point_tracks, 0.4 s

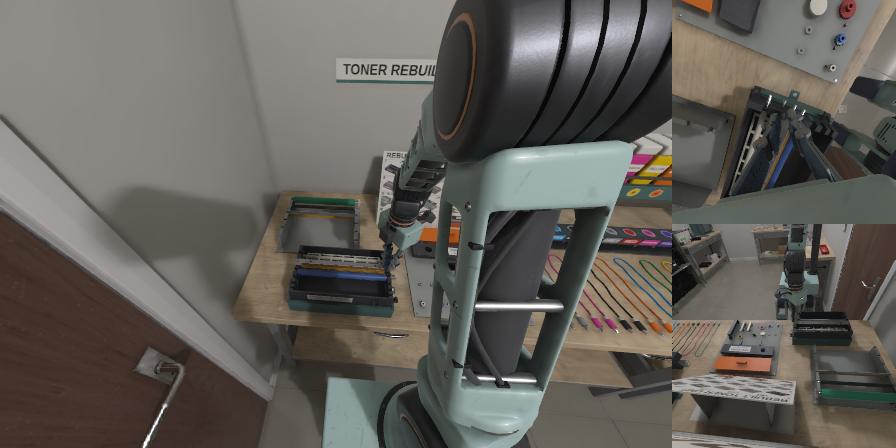R 161 115 671, 1 71 70, 52 60 -61, 15. Base. Camera 1563, 0 -71 -70
0: (396.0, 234.5, 0.586)
1: (384.8, 257.5, 0.682)
2: (392.5, 265.6, 0.660)
base: (0.000, 0.000, 0.000)

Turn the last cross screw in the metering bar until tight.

0: (395.7, 235.6, 0.589)
1: (383.1, 259.7, 0.681)
2: (393.7, 265.0, 0.667)
